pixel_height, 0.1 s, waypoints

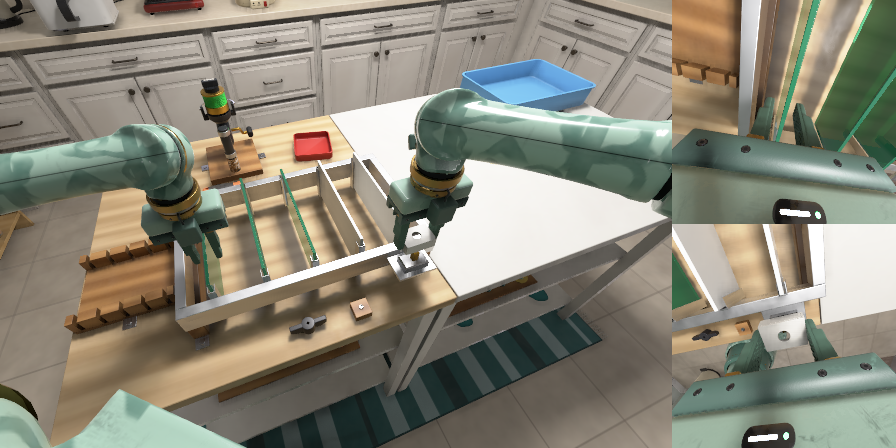R 132 402 333, 0 100 1, 94 0 35, 55. L -236 437 326, -1 100 1, 94 0 35, 27. Base. Camera 542, -1 74 67, 100 1 0

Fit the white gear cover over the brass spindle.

R416242128500500499490 L204244131500500500540 B500500500
